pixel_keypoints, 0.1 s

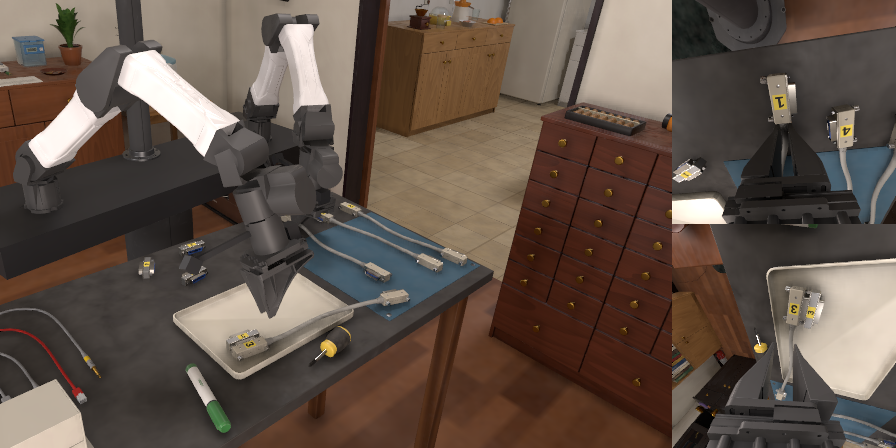R -112 135 893, 27 90 35, -55 -15 82, 26. L -93 -6 1306, -8 88 46, 73 -27 63, 10. Camera 617, 8 -88 -46

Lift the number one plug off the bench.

R395511517429612518419599520 L462416495463485493457489498
